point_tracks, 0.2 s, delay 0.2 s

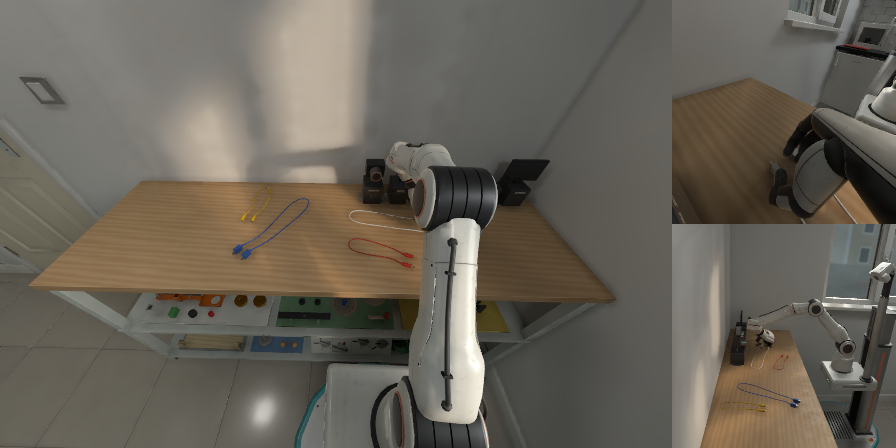R 385 -2 833, 43 51 74, 34 67 -66, 12, tips 25 43 155, 25 91 156, 9 62 105, -14 57 94, -31 56 85. Base. Camera 614, 0 -71 -71
0: (437.7, 203.4, 0.743)
1: (438.1, 219.4, 0.843)
2: (443.8, 225.4, 0.822)
3: (0.025, 0.043, 0.155)
4: (0.025, 0.091, 0.156)
5: (0.009, 0.062, 0.105)
6: (-0.014, 0.057, 0.094)
7: (-0.031, 0.056, 0.085)
base: (0.000, 0.000, 0.000)

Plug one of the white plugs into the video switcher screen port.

0: (436.0, 205.4, 0.765)
1: (436.6, 220.4, 0.866)
2: (442.2, 226.2, 0.845)
4: (0.025, 0.090, 0.156)
6: (-0.014, 0.058, 0.093)
7: (-0.030, 0.056, 0.084)
